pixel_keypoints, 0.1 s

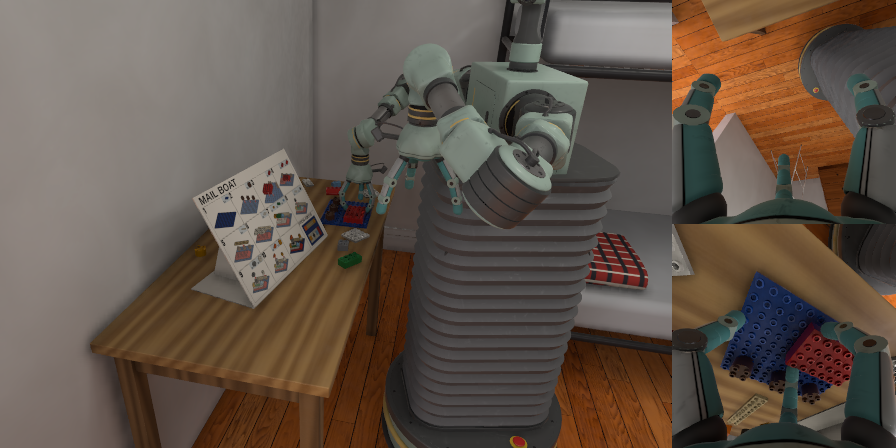R 78 -73 1686, -2 89 46, -19 45 -87, 90, tips 0 -56 147, 37 35 146, -37 35 146. L 155 -49 937, -2 90 44, -2 -44 90, 142, tips 0 82 147, 71 -41 147, -71 -41 147. Base. Camera 714, 2 -90 -44

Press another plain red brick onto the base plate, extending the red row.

R523418501524458497520475504t500500500i486495498m515495498 L584371500572438500586488500 B500500500
